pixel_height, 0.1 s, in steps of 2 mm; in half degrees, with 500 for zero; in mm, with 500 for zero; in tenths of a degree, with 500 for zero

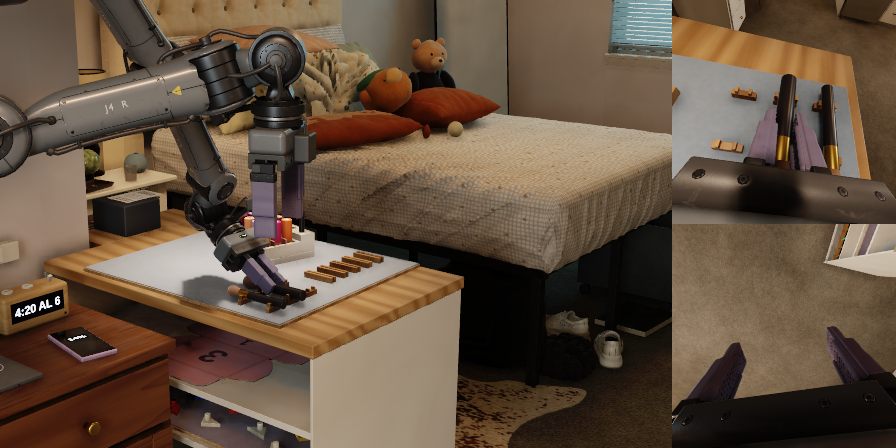R -72 342 1271, 0 100 0, 28 0 96, 94. L -117 623 1828, 66 57 -49, -60 0 -80, 20. Base. Camera 1460, 0 27 96, 100 0 0

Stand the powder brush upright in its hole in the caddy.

R278217559 L272283419500500500491 B500500500
